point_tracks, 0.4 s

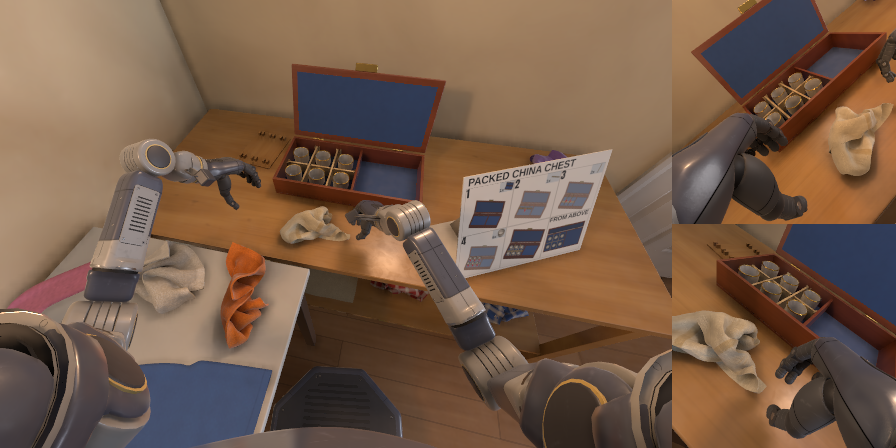R 63 14 744, -26 56 78, -9 -82 56, 34, tips 15 23 124, 23 71 125, 6 72 125, -10 40 66, -21 39 59. L -238 -80 690, 19 58 79, -51 75 -42, 67, tips 15 -6 125, 21 -88 126, 4 -88 126, -13 -89 121, -28 -90 109. Base. Head 3 55. Camera 1480, 0 -58 -82
0: (372.9, 201.7, 0.650)
1: (358.3, 236.1, 0.729)
2: (355.7, 220.3, 0.759)
3: (0.015, 0.023, 0.124)
4: (0.023, 0.071, 0.125)
5: (0.006, 0.072, 0.125)
6: (-0.010, 0.040, 0.066)
7: (-0.021, 0.039, 0.059)
10: (220.4, 157.5, 0.594)
11: (233.8, 204.6, 0.671)
12: (255.4, 181.5, 0.708)
13: (0.015, -0.006, 0.125)
14: (0.021, -0.088, 0.126)
15: (0.004, -0.088, 0.126)
16: (-0.013, -0.089, 0.121)
17: (-0.028, -0.090, 0.109)
base: (0.000, 0.000, 0.000)
head: (0.053, 0.954)

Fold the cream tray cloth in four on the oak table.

0: (365.8, 200.9, 0.671)
1: (347.9, 233.2, 0.748)
2: (348.3, 217.6, 0.780)
3: (0.015, 0.021, 0.124)
4: (0.023, 0.072, 0.125)
5: (0.007, 0.072, 0.125)
10: (220.4, 157.5, 0.594)
11: (233.7, 204.7, 0.671)
12: (255.4, 181.5, 0.708)
16: (-0.013, -0.088, 0.121)
17: (-0.028, -0.091, 0.109)
